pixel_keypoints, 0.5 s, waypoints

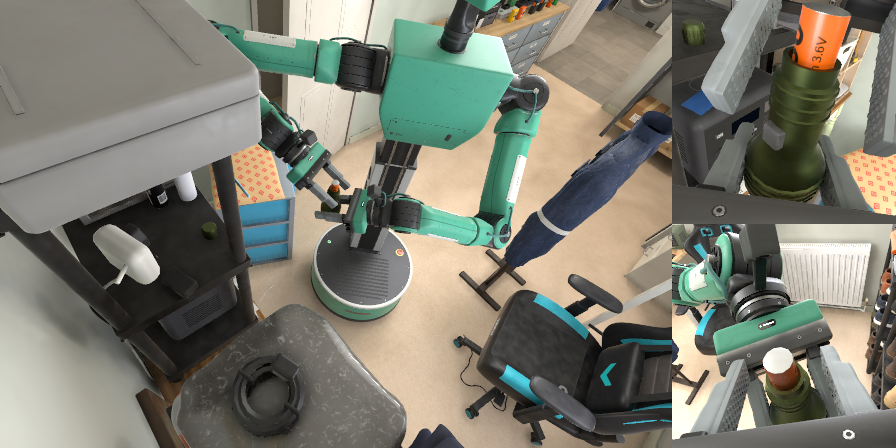R 6 -73 864, 71 66 23, -46 69 -56, 58. L -33 -45 918, -95 -12 28, 27 -75 60, 48. Camera 2021, 13 -57 -81

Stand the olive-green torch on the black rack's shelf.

R469402502505453488500463521 L532480500489461497483485503
